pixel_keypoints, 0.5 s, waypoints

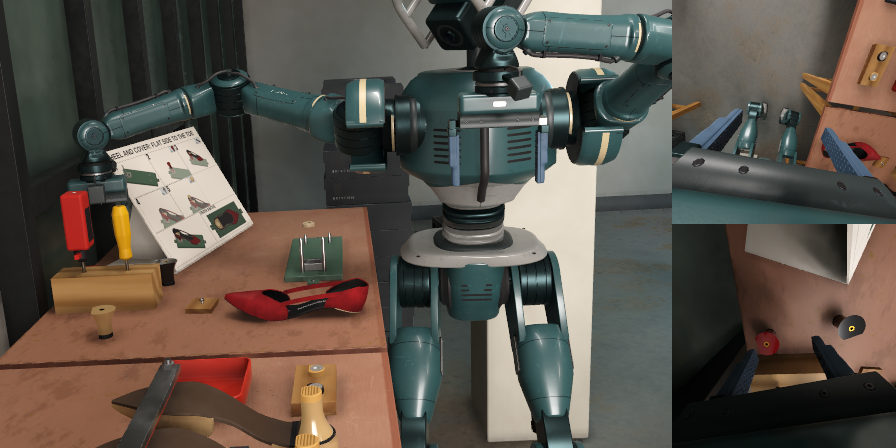R -471 26 1592, 6 97 24, 98 -10 18, 75. L 236 -71 1142, 5 97 24, -100 3 8, 110. Base. Camera 503, -5 -97 -25

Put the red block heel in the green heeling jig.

R246450498229540498277533499 L659303500 B500500500
